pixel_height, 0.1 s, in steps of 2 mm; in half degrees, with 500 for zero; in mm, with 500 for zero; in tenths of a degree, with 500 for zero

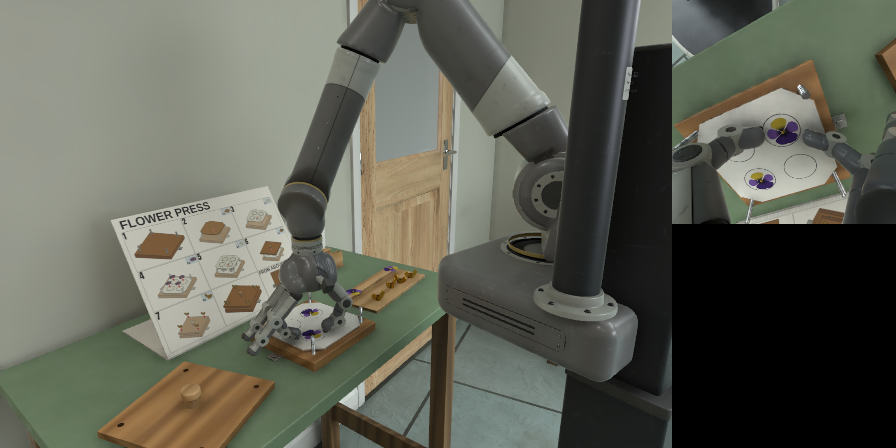R -64 447 793, 0 100 0, -92 0 -39, 44, tips 0 -35 158, 30 124 157, 0 32 160, -30 123 159. Base. Camera 1279, -1 27 96, 100 3 0

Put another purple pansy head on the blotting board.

R310330418500500500499t500500500i500501500m500500500r500502498 B500500500
